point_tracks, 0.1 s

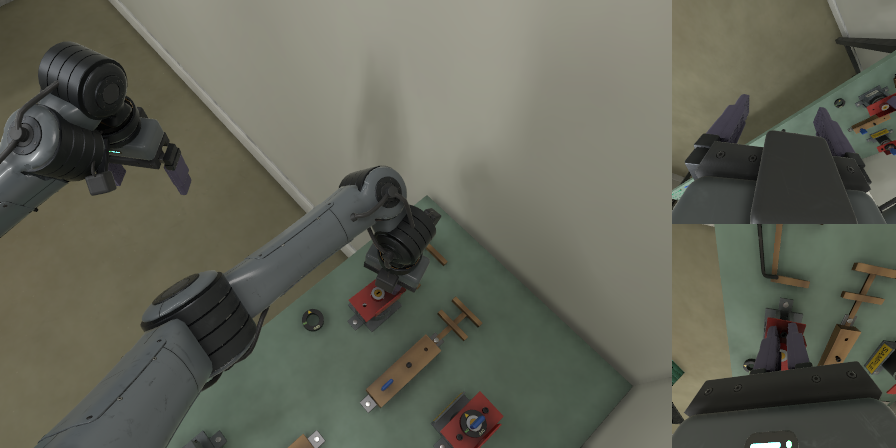R 100 107 870, 0 44 90, 87 44 -22, 14. L -280 -68 720, 0 44 90, 99 14 -7, 94. Base. Camera 910, 0 -44 -90
0: (397.0, 256.6, 0.763)
1: (381.1, 277.2, 0.874)
2: (398.0, 286.0, 0.867)
10: (116.5, 128.8, 0.612)
11: (185.9, 182.8, 0.716)
12: (113.4, 172.9, 0.724)
base: (0.000, 0.000, 0.000)

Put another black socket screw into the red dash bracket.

0: (397.4, 255.5, 0.759)
1: (381.2, 276.6, 0.870)
2: (398.6, 284.9, 0.863)
10: (116.5, 128.8, 0.612)
11: (185.9, 182.8, 0.716)
12: (113.5, 172.9, 0.724)
